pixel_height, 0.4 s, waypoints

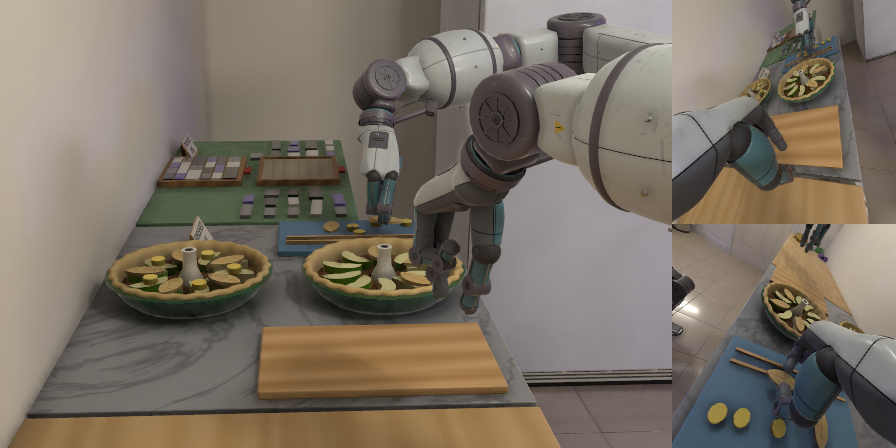R 85 473 1496, 0 100 1, -14 1 -99, 10, tips 25 36 133, 27 77 135, 9 55 84. L 132 367 909, 0 100 0, 54 0 -84, 14, tips 21 -34 153, 23 -83 155, 8 -54 93. Camera 513, 0 30 95, 100 0 0

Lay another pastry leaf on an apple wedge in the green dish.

R365228058500508500498t500501499i500498499m500500501 L453288146500500500501t500500500i500500500m500500500
